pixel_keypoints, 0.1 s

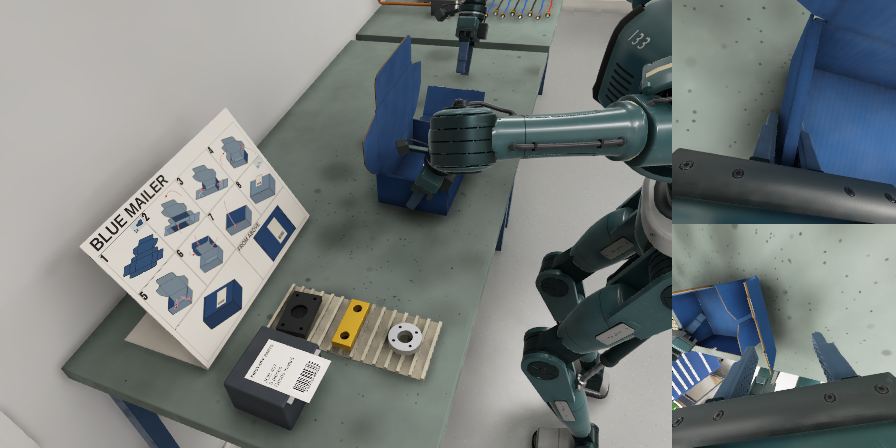R 328 -400 1338, -10 97 24, 37 -19 91, 66. L 174 -54 1152, -29 56 78, 41 -66 63, 16. Base. Camera 773, -11 -74 -67

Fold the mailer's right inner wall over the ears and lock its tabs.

R633197509622267509628272507 L600419510578463508573477508
